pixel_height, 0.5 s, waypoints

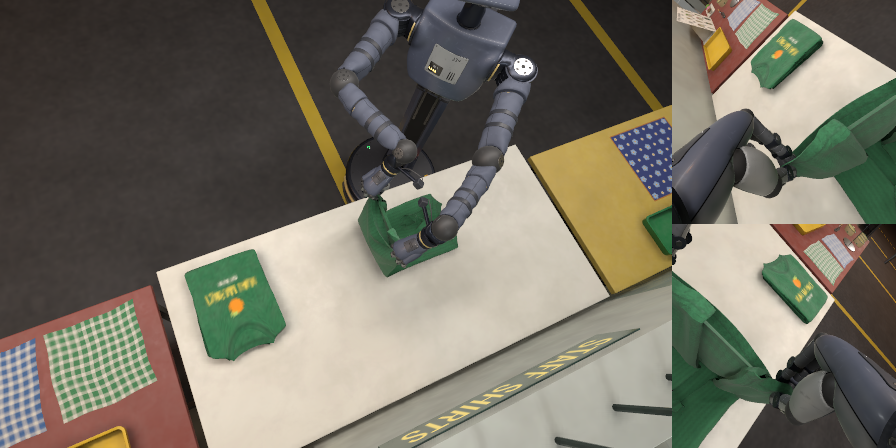R 273 1279 589, 13 99 8, -82 15 -56, 1, tips 15 30 124, 21 46 124, 3 47 125, -13 47 122, -28 49 109. L 352 1279 394, 15 99 5, 93 -16 33, 0, tips 14 -35 124, 21 -48 125, 8 -49 126, -13 -47 122, -27 -49 109. Base. Camera 1584, 10 93 35, 99 -11 0

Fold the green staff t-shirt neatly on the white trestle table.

R378194301500498500499t504534486i498483491m502491495r500500500l500500500 L404250301500499500500t505466485i497520489m497510494l500500500 B500500500
